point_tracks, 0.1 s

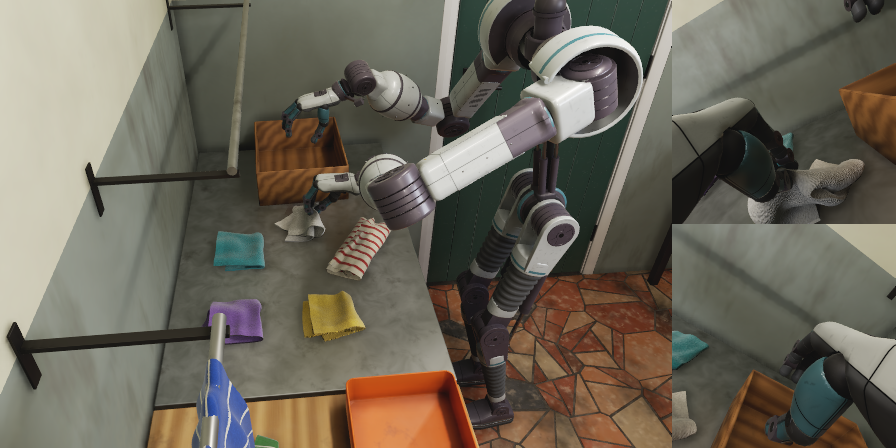R -107 -283 1830, -33 78 53, -94 -22 -26, 62, tips 21 17 153, 30 99 155, 6 99 154. L -69 -52 1758, -50 65 57, 86 28 43, 0, tips 17 -45 153, 34 -61 154, 5 -65 155. Base. Camera 1913, -1 -80 -60
0: (312.9, 99.2, 1.767)
1: (313.3, 136.7, 1.841)
2: (288.6, 129.8, 1.820)
3: (0.021, 0.017, 0.153)
4: (0.030, 0.099, 0.155)
5: (0.006, 0.099, 0.154)
10: (331.9, 178.4, 1.690)
11: (315.2, 206.9, 1.762)
12: (309.4, 205.0, 1.754)
13: (0.017, -0.045, 0.153)
14: (0.034, -0.061, 0.154)
15: (0.005, -0.065, 0.155)
base: (0.000, 0.000, 0.000)

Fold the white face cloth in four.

0: (312.2, 97.3, 1.767)
1: (313.0, 135.6, 1.836)
2: (288.1, 128.8, 1.815)
3: (0.021, 0.016, 0.153)
10: (324.1, 174.1, 1.662)
11: (309.1, 203.2, 1.738)
12: (303.1, 201.6, 1.730)
13: (0.024, -0.071, 0.144)
14: (0.029, -0.046, 0.148)
15: (0.006, -0.055, 0.150)
